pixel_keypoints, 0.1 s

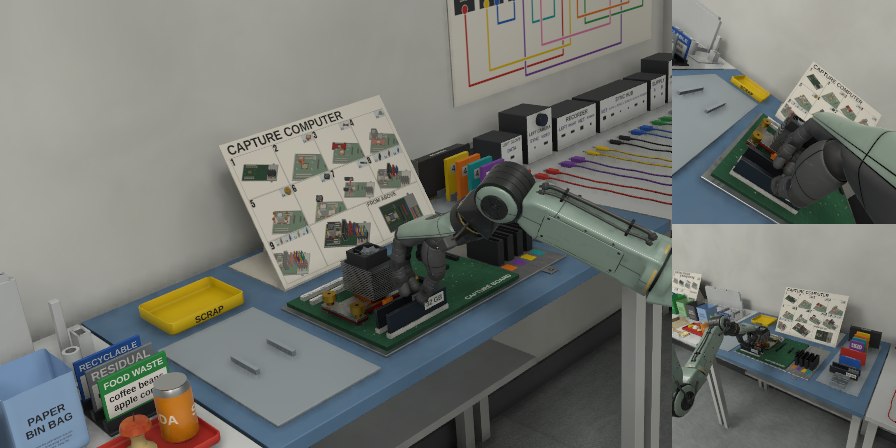R 130 106 1413, -6 86 51, -64 -43 64, 11, tips 20 41 149, 30 71 150, 8 71 150, -13 48 78. Base. Camera 1493, -11 -93 -36

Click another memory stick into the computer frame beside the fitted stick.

R583491501580591503571582499t500505500i501495500m500495500r500500502 B500500500
